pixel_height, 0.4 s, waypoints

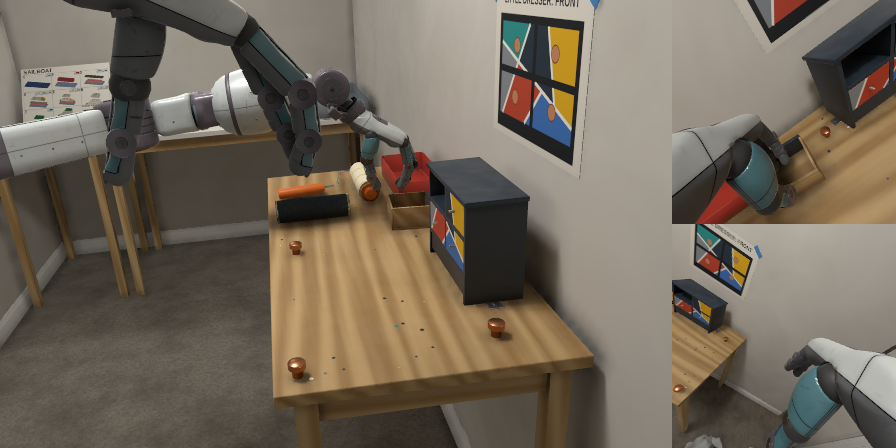R -110 122 458, 0 100 0, 99 0 10, 119, tips 21 -14 152, 30 130 154, 6 130 155. L 90 435 1298, 0 100 0, -100 0 -3, 33, tips 21 -31 153, 30 -85 155, 6 -85 154. Base. Camera 536, -3 38 93, 100 7 0

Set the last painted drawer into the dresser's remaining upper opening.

R208156414t500500500 L389203047499500500501t500501500i500500500m500500500 B500500500
